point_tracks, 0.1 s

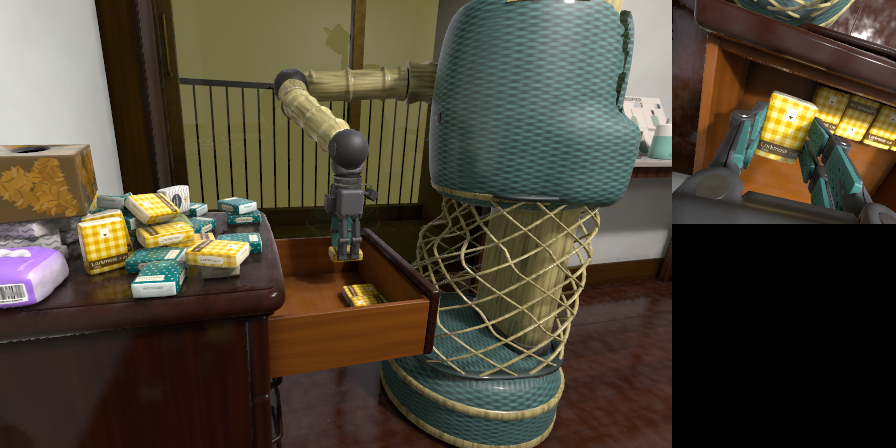R 21 57 809, -3 96 29, 26 29 -92, 48. Base. Camera 872, 3 -96 -29
0: (345.7, 197.8, 0.774)
1: (339.7, 242.3, 0.840)
2: (347.9, 252.3, 0.778)
base: (0.000, 0.000, 0.000)

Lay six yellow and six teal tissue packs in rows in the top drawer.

0: (350.7, 213.2, 0.793)
1: (344.9, 255.7, 0.858)
2: (352.8, 266.1, 0.798)
